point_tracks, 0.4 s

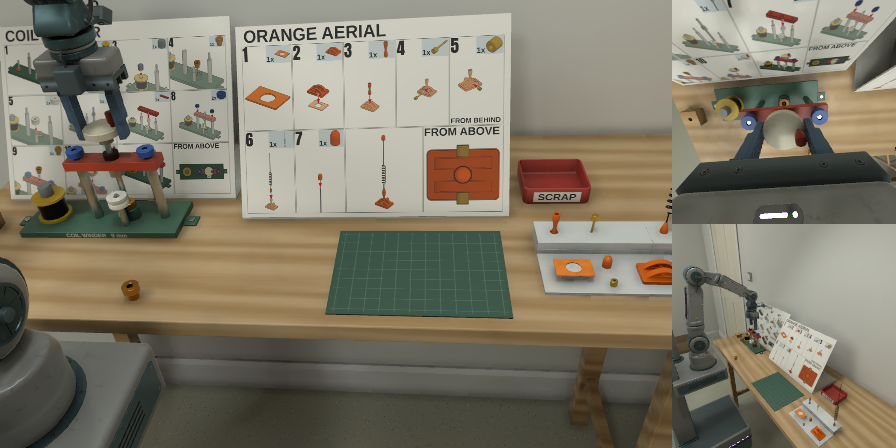R -351 -141 922, 9 80 60, 99 0 -15, 55. Camera 572, -9 -80 -59
0: (74.5, 52.3, 0.851)
1: (78.6, 129.8, 0.928)
2: (124.9, 128.8, 0.917)

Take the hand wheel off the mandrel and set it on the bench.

0: (71.0, 42.2, 0.842)
1: (78.5, 121.2, 0.918)
2: (119.0, 120.3, 0.909)
